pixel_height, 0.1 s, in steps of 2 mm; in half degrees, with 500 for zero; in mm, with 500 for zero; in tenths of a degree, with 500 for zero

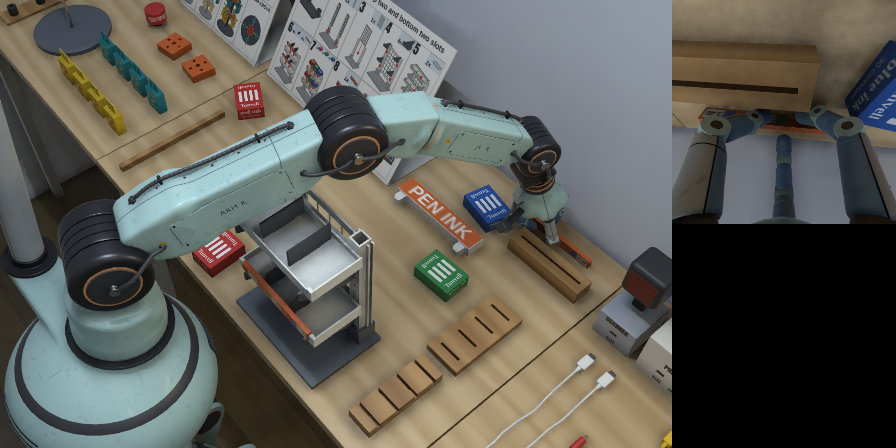R 373 1187 923, 28 95 9, -18 -4 98, 30, tips 0 -23 147, 20 11 147, -20 11 147. Base. Camera 2062, -1 79 62, 100 1 0

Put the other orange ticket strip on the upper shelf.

R544227435500500499499t500500500i500500500m500500500 B500500500
